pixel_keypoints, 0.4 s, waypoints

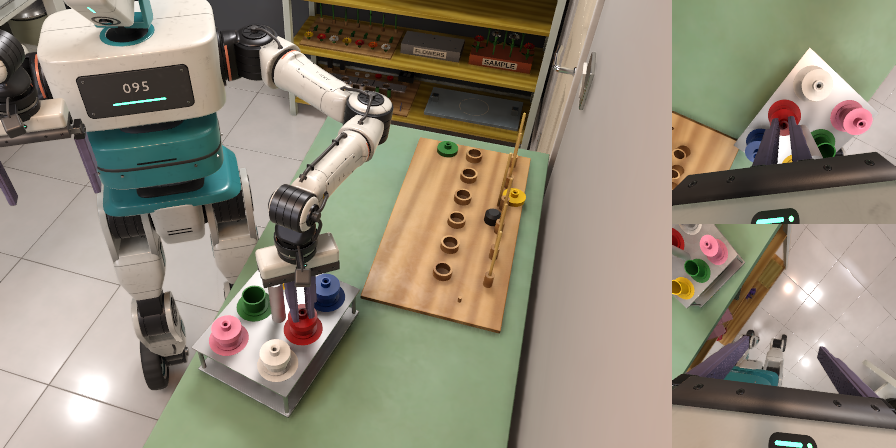R -484 -59 1093, 1 70 72, -98 16 -14, 128. L -60 157 1140, 1 70 72, -95 23 -21, 17. Base. Camera 1055, -1 -70 -72

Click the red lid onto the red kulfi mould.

R195365500 L463578516459644515474637514 B500500500
